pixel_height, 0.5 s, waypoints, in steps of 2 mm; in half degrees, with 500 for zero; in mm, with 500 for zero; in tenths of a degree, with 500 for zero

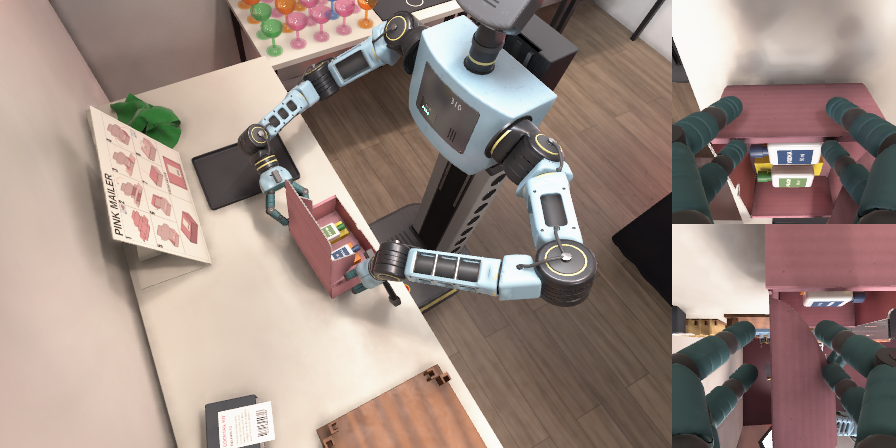R -94 948 560, 47 49 -73, 84 0 54, 41, tips 18 -27 131, 19 29 131, -19 38 131, -19 -29 132. L 95 981 405, -16 95 25, -87 -1 -50, 57, tips 19 37 131, 19 -37 131, -19 -37 131, -19 37 131. Base. Camera 1886, 2 87 49, 100 -2 0

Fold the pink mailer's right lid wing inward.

R294218469500500500481t500511500i500491500m500501500r500511500 L365276449500500499499t500502499i500500500m500500500r500496500 B500500500
